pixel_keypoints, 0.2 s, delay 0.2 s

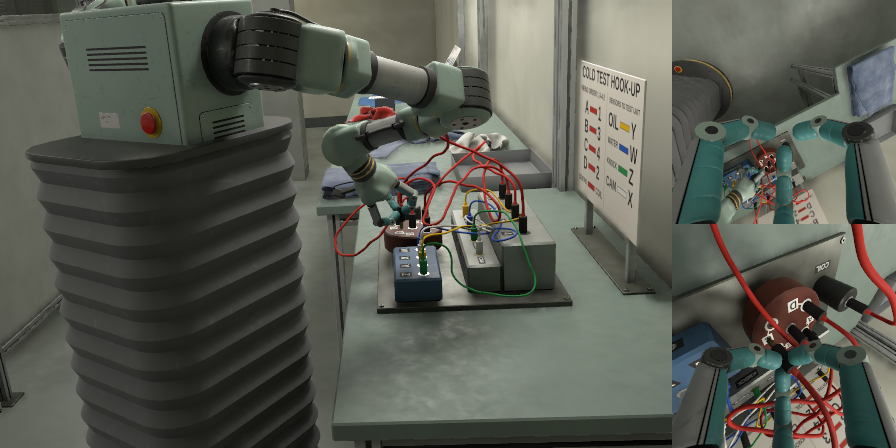R 142 -24 1544, 55 56 62, 52 -81 27, 11, tips 0 -11 130, 13 6 133, -13 6 133. L -241 -345 1688, 19 84 50, -9 -50 86, 22, tips 0 19 133, 16 -9 133, -17 -10 133. Base. Camera 561, -8 -95 -29

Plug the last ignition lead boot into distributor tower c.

R531428514557485514561474512t500502500i484495489m517496488 L385210500399278502399289498i500500500m500500500 B500500500
